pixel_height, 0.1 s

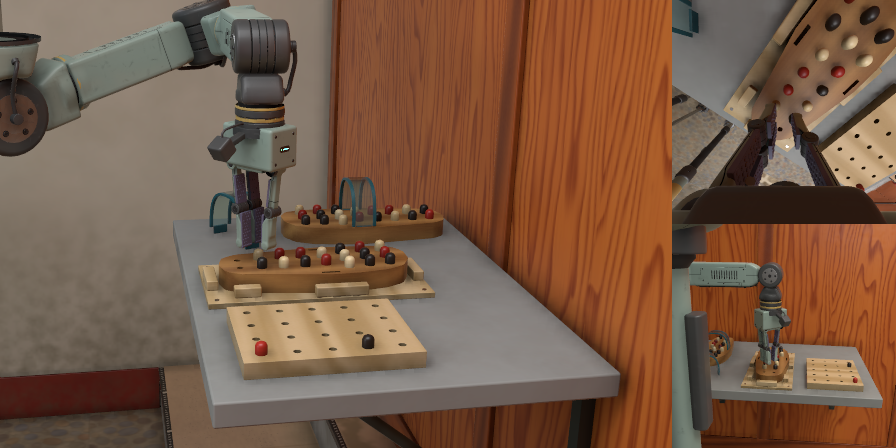R -90 389 1243, 0 100 0, 79 -1 -61, 19. Camera 465, 1 29 96, 100 -3 0

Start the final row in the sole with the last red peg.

R259239081500500500505
